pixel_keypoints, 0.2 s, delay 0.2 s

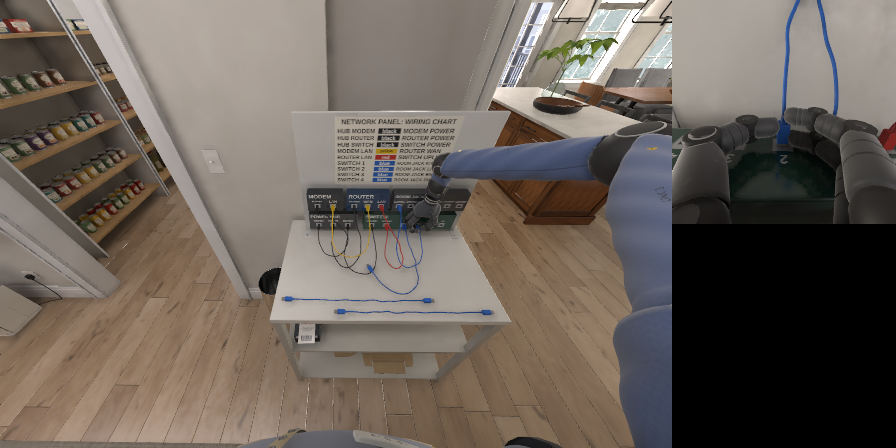R 387 29 1064, -5 69 72, -100 -3 -4, 7, tips 0 -17 158, 15 9 159, -15 16 160. Base. Head 0 42. Camera 818, 0 -74 -67

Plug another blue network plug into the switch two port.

R587478509581505509578504510t500512493i500491495m500490495 B500500500 E501500
